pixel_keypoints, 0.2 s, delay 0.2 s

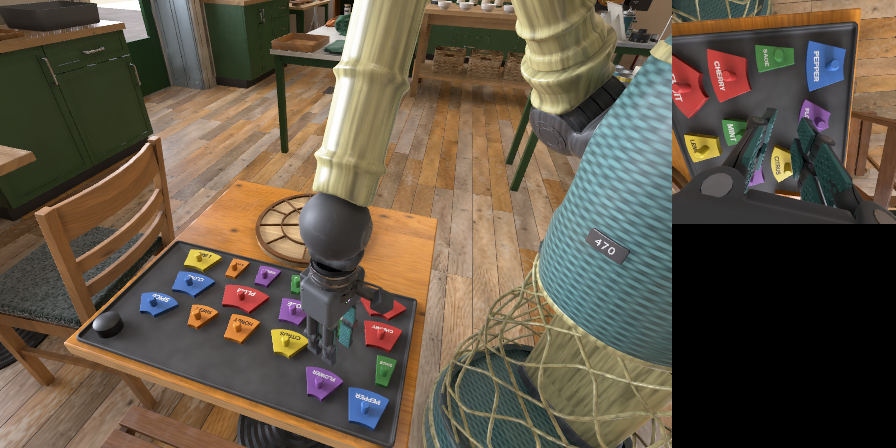R -8 185 560, -3 80 60, -62 46 -64, 30. Base. Camera 1299, 3 -79 -61

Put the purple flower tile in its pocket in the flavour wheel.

R490604482498666485478698484 B500500500
